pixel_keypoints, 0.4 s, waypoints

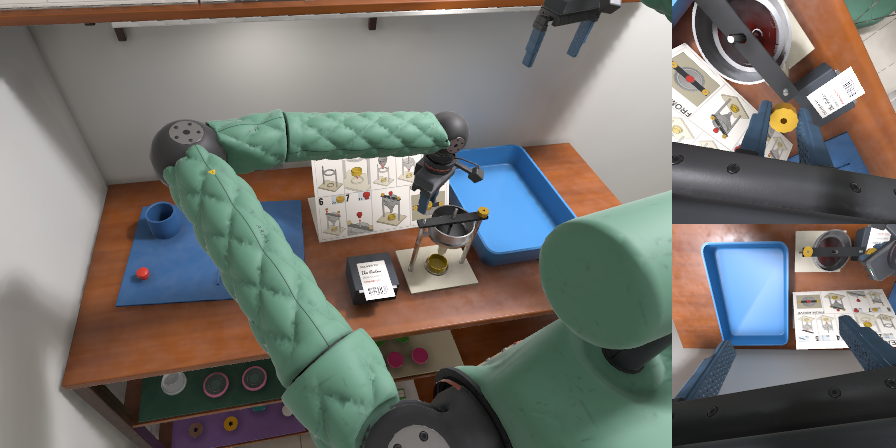R 438 -344 866, -4 66 75, -91 29 -30, 110. L 217 -47 1022, -4 66 75, -64 56 -52, 27. Base. Camera 1004, 4 -66 -75

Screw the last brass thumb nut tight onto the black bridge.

R740154500737239500689255500 L600428516587486522591479508 B500500500
